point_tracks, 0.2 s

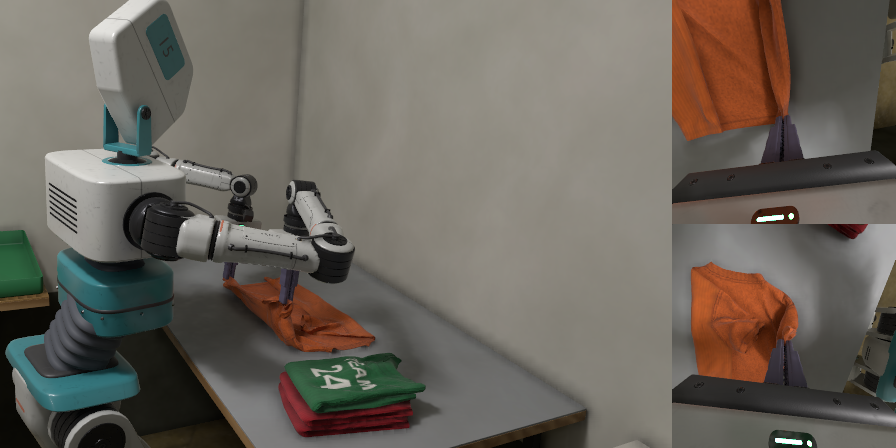R -120 178 1665, -16 96 21, -84 -2 -54, 3. L -304 143 1953, -19 96 20, -83 -6 -55, 3. Base. Camera 725, 8 -96 -27
0: (292.6, 249.3, 1.640)
1: (289.4, 296.7, 1.671)
2: (281.0, 297.0, 1.659)
10: (234.8, 232.9, 1.929)
11: (224.1, 273.5, 1.946)
12: (231.4, 273.6, 1.959)
base: (0.000, 0.000, 0.000)

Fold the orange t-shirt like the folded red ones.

0: (294.7, 247.6, 1.642)
1: (290.7, 295.0, 1.672)
2: (282.8, 295.3, 1.660)
10: (235.9, 231.6, 1.929)
11: (225.1, 272.1, 1.947)
12: (231.5, 272.3, 1.958)
